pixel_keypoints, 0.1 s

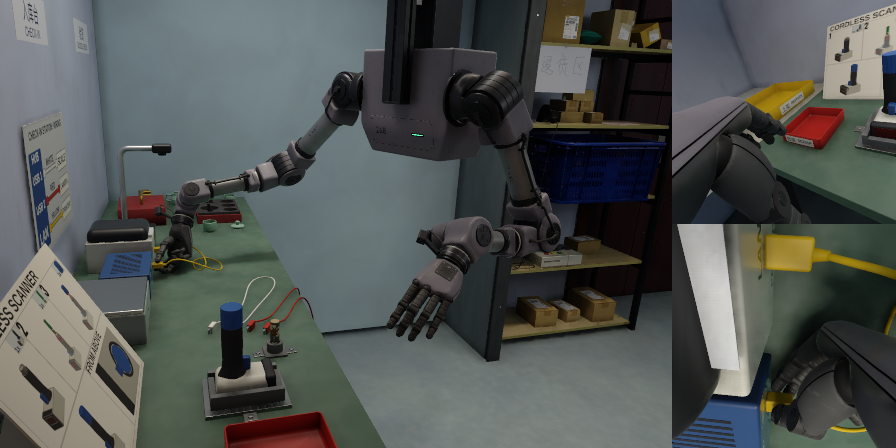R -504 113 1493, -26 46 -85, 13 89 44, 11, tips 10 33 124, 21 59 126, 5 60 127, -12 43 56, -28 40 50. L 125 180 966, -48 87 11, 33 6 94, 96, tips 15 12 123, 26 -105 124, 5 -106 125, -16 -106 122, -40 -102 103. Base. Camera 569, 3 -96 -27

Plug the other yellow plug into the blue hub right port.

R345523499322553503324562501t501502499i500501500m500502500r500500500l500499500 L599561500 B500500500
